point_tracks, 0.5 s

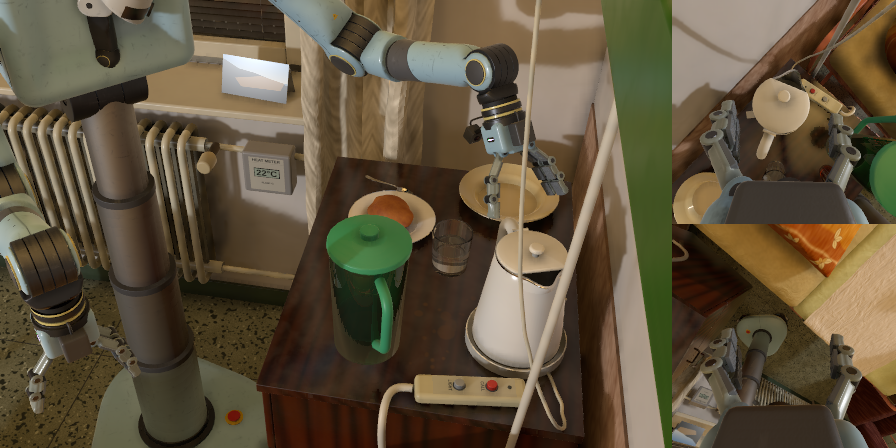R -338 221 1048, 1 77 64, -83 36 -42, 104. L 309 -29 1254, 28 95 13, -88 31 -37, 104. Camera 1075, -1 -77 -64
0: (64.6, 324.9, 0.971)
1: (128.3, 366.2, 1.074)
2: (39.3, 406.9, 1.021)
10: (507.2, 133.8, 1.238)
11: (495.2, 217.1, 1.231)
12: (555.4, 194.0, 1.276)

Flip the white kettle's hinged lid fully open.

0: (64.6, 324.8, 0.971)
1: (128.4, 366.1, 1.074)
2: (39.4, 406.7, 1.022)
10: (513.2, 153.2, 1.240)
11: (513.0, 231.8, 1.242)
12: (549.9, 217.2, 1.270)
